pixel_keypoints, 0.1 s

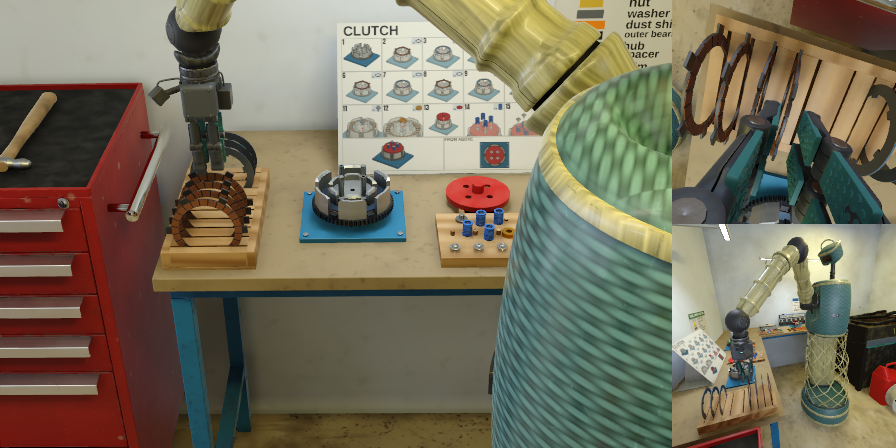R -218 -116 1586, 3 85 53, 2 -53 85, 18. Base. Camera 895, -3 -85 -53

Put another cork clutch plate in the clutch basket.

R366308503 B500500500
